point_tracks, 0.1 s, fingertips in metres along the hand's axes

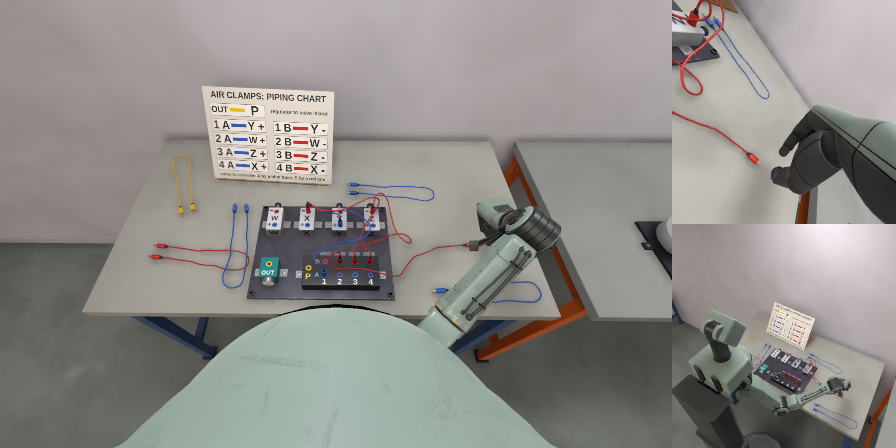R 413 27 826, 28 51 81, -3 -84 54, 10, tips 19 35 149, 21 76 150, 8 52 89, -13 48 80. Base. Head 0 56. Camera 811, 0 -56 -83
0: (491.6, 209.0, 0.729)
1: (486.9, 237.7, 0.818)
2: (483.7, 228.3, 0.834)
3 thumb: (0.019, 0.035, 0.149)
4 index: (0.021, 0.076, 0.150)
5 middle: (0.008, 0.052, 0.089)
6 ring: (-0.013, 0.048, 0.080)
base: (0.000, 0.000, 0.000)
head: (0.001, 0.977)

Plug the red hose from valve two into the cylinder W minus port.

0: (490.4, 212.4, 0.742)
1: (486.9, 240.3, 0.830)
2: (483.7, 231.0, 0.847)
4 index: (0.020, 0.077, 0.150)
